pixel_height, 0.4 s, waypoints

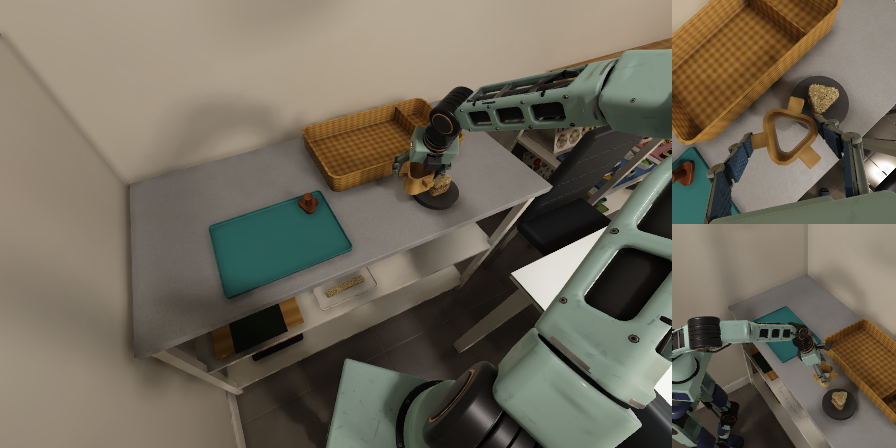R 225 555 600, 3 91 41, 100 1 -9, 99. Camera 696, 0 80 60, 100 0 0

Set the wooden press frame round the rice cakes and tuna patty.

R445161142501500500495
